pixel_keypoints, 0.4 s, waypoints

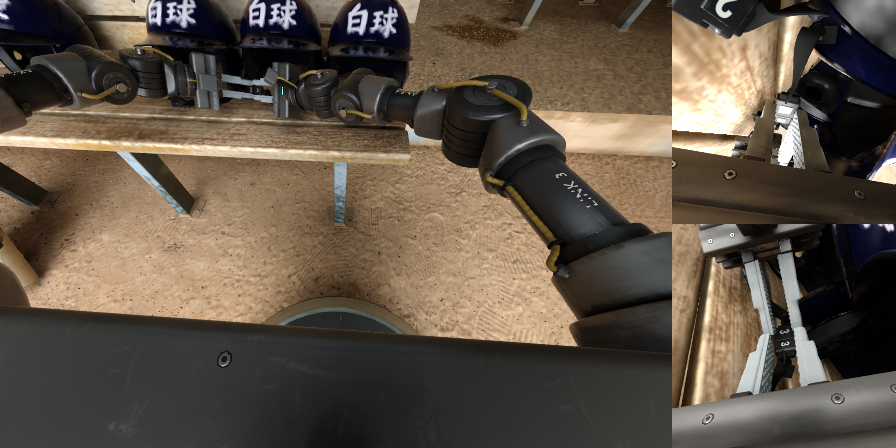R -195 -339 610, -83 -30 46, 9 -90 -42, 22. L -227 -345 615, 82 -16 55, 10 -91 -41, 18. Head 4 59. Camera 394, 0 -52 -86

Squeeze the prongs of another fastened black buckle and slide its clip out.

R463303499428306493427293509 L355286501407291510408304498
